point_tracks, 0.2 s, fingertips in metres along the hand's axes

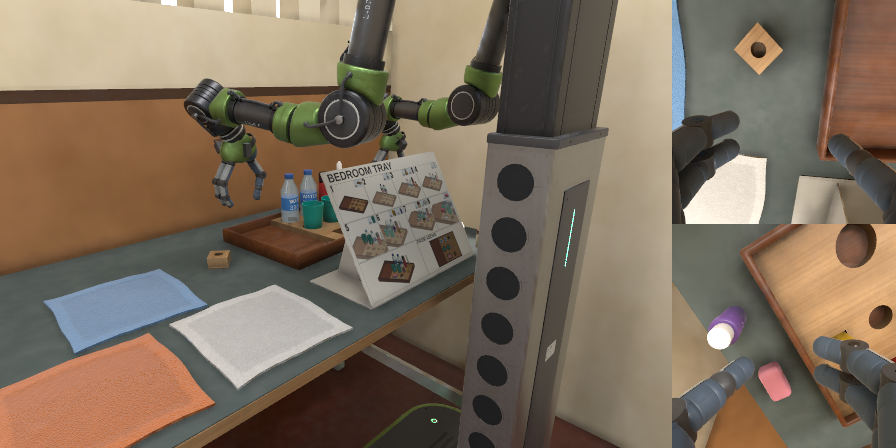R 177 -160 1473, -9 96 27, -90 4 -42, 44, tips 0 -31 145, 12 30 146, -12 30 147. L -227 -65 1059, 0 95 31, 70 -22 68, 66, tips 0 42 145, 12 -41 146, -12 -41 146. Base. Camera 448, 0 -95 -31
0: (392.1, 139.2, 1.441)
1: (395.7, 175.3, 1.487)
2: (379.6, 175.2, 1.460)
3 thumb: (0.000, -0.031, 0.145)
4 index: (0.012, 0.030, 0.146)
5 middle: (-0.012, 0.030, 0.147)
10: (237.5, 146.2, 1.021)
11: (255.7, 193.0, 1.088)
12: (225.6, 199.4, 1.029)
13 thumb: (0.000, 0.042, 0.145)
14 index: (0.012, -0.041, 0.146)
15 middle: (-0.012, -0.041, 0.146)
base: (0.000, 0.000, 0.000)

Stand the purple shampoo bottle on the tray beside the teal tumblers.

0: (397.6, 138.1, 1.443)
1: (401.1, 173.7, 1.494)
2: (387.5, 174.8, 1.457)
4 index: (0.012, 0.029, 0.146)
5 middle: (-0.012, 0.029, 0.146)
10: (237.4, 146.2, 1.021)
11: (255.7, 193.0, 1.088)
12: (225.4, 199.5, 1.029)
13 thumb: (0.000, 0.042, 0.146)
